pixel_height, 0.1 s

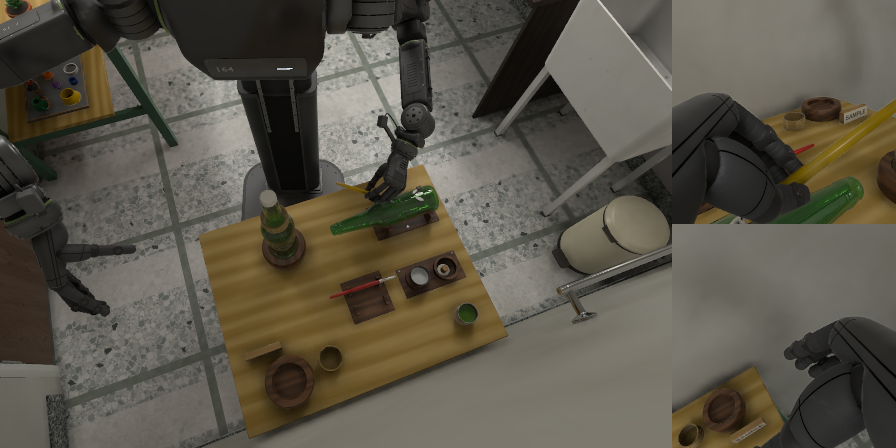R -314 576 133, 75 65 -8, -39 34 -85, 81, tips 13 -10 103, 18 89 104, 3 90 105, -11 90 102, -24 88 86. L 101 849 412, -62 72 -30, -10 30 95, 6, tips 13 -28 105, 17 -47 106, 4 -47 105, -11 -46 103, -23 -42 92. Base. Camera 998, 2 93 36, 100 -2 0

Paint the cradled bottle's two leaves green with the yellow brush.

R115279422 L365195150500500500494t501488496i500509497m500502499r500501499l500500500 B500500500
